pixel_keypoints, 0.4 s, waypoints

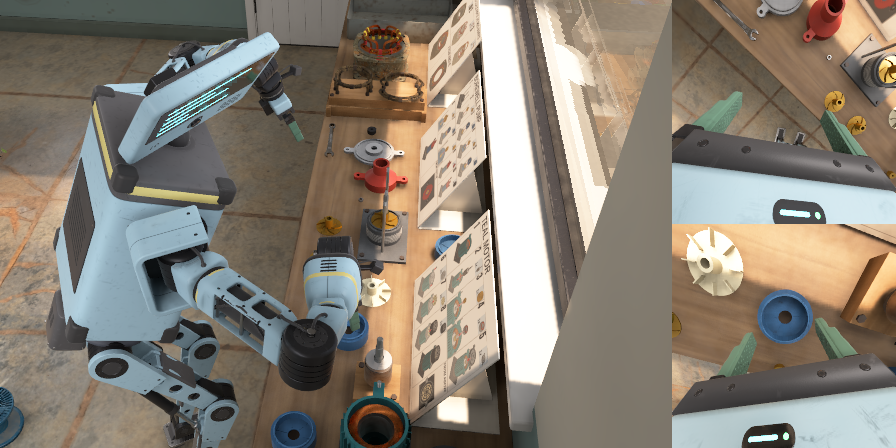R 24 201 1642, 12 68 72, 40 64 -66, 83. L -125 -272 1942, 32 59 75, 42 62 -66, 110. Base. Camera 1360, 0 -73 -68

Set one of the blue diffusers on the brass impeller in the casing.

R504582503500601508522661497 L437304500463370499445333500
